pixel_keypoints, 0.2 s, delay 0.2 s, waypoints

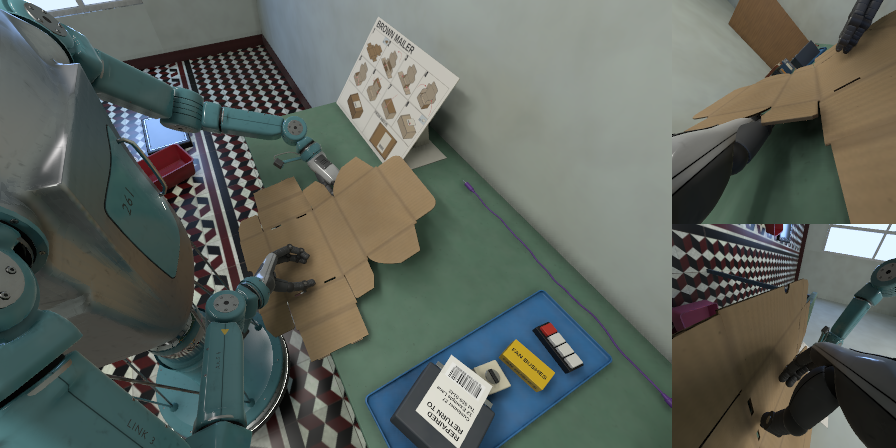R -70 107 733, 84 7 54, -32 -75 59, 48, tips 15 14 125, 19 77 125, 4 79 125. L 1 -72 923, 27 72 64, -70 -31 64, 29, tips 54 -105 74, 27 -145 94, 4 -153 102. Base. Camera 1467, -2 -61 -79

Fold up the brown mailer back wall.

R420571510474593505465553513t500500500i508510501m500500500 L479401460485453465494465451t503501500i501499496m500500500 B500499500
